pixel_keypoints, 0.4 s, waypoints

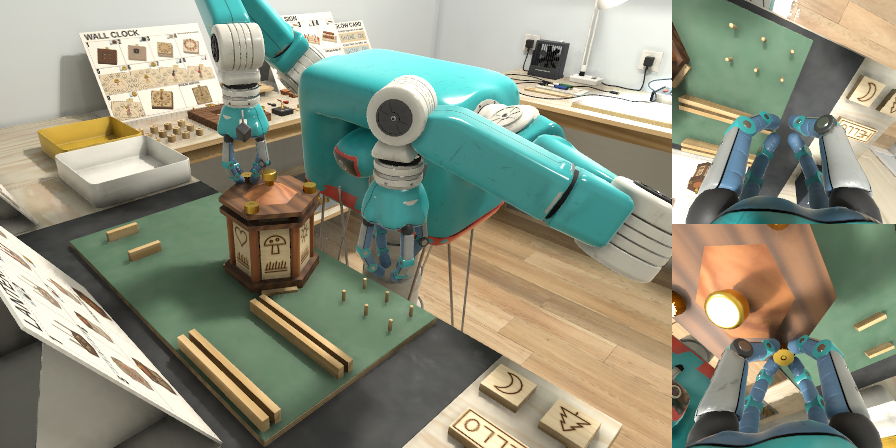R -155 -86 891, -2 87 49, -82 -29 49, 17, tips 0 -15 123, 15 0 123, 0 15 123, -15 0 123. L 74 57 688, -1 88 48, 94 -15 30, 17, tips 0 15 123, 15 0 123, 0 -15 123, -15 0 123. Base. Camera 524, 2 -88 -48

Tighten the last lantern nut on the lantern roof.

R406324500420429500401421499t500498500i502500500m500502500r498500500 L561440499568557500540565498t500500500i500500500m500500500r499500500 B499500500
